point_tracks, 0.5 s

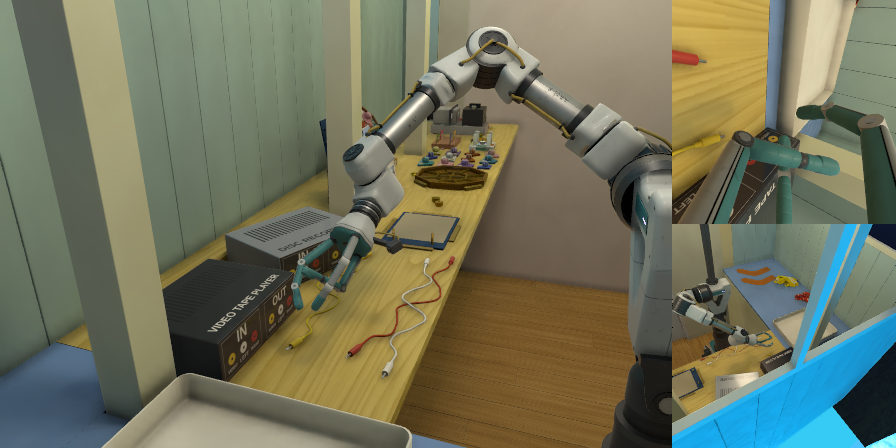R -39 142 896, -44 72 -54, -55 -68 -47, 52, tips 0 52 156, 20 11 200, -20 11 200. Camera 553, -3 -93 -36
0: (342.2, 253.5, 0.960)
1: (323.7, 319.6, 0.913)
2: (299.3, 293.8, 0.879)
3: (0.000, 0.052, 0.156)
4: (0.020, 0.011, 0.200)
5: (-0.020, 0.011, 0.200)

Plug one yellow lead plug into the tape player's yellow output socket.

0: (336.3, 248.6, 1.019)
1: (314.1, 310.6, 0.996)
2: (297.5, 291.7, 0.945)
3: (0.000, 0.052, 0.157)
4: (0.020, 0.011, 0.199)
5: (-0.020, 0.011, 0.199)
